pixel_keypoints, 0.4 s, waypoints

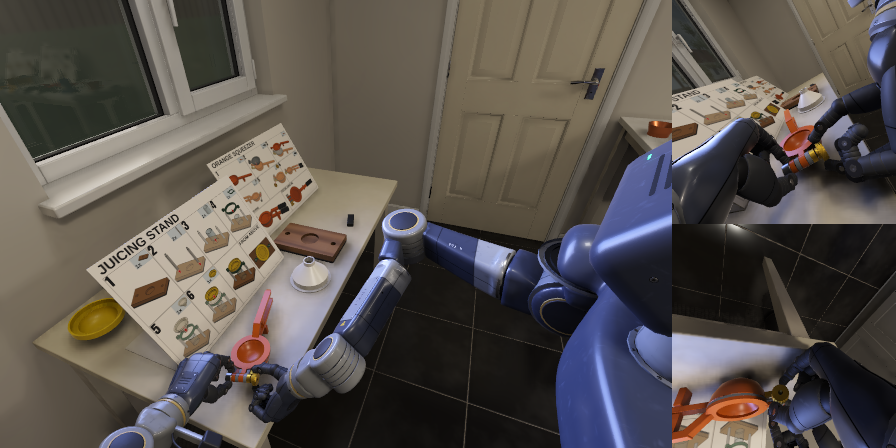R -158 313 665, -81 -8 58, -2 99 11, 13, tips 15 27 124, 15 66 126, 6 44 74, -10 40 66, -22 39 59. L -217 308 668, 22 43 88, -7 90 -43, 4, tips 16 -33 124, 16 -59 125, 7 -45 63, -10 -43 56, -22 -42 51. Base. Camera 671, -3 -82 -57

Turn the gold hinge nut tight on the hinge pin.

R466761501421724503421738499t500511497i501488496m500500498r500500498l501500498 L357723500391732502394718498t504472487i506529486m500500500r500500500l500500500
